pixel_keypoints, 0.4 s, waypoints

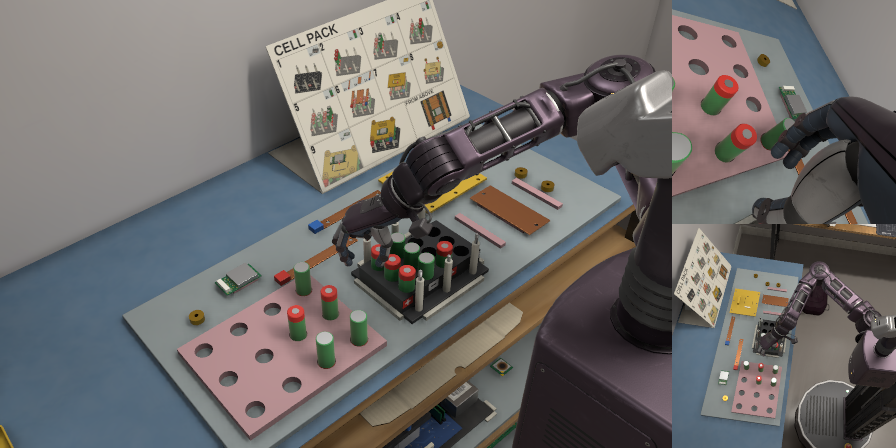R 43 52 1053, 4 76 65, -97 -12 20, 33, tips 12 16 104, 20 62 105, 6 62 105, -8 34 56, -18 33 50. Base. Camera 1708, -4 -76 -65

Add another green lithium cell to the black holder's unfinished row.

R464507480487600483452597479t500499500i500501500m500500500r500500500l500500500 B500500500
